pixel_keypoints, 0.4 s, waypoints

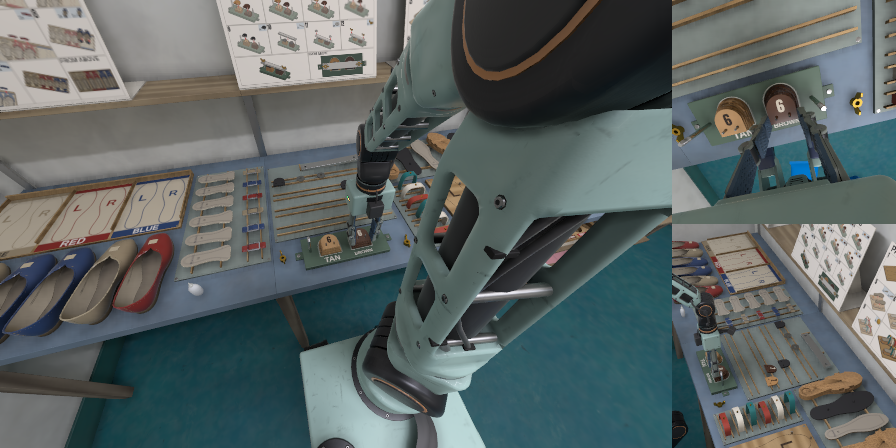R 74 32 621, 0 64 77, 97 -19 16, 46. Base. Camera 553, 0 -64 -77

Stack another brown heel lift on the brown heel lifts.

R530470501511520499539511503 B500500500
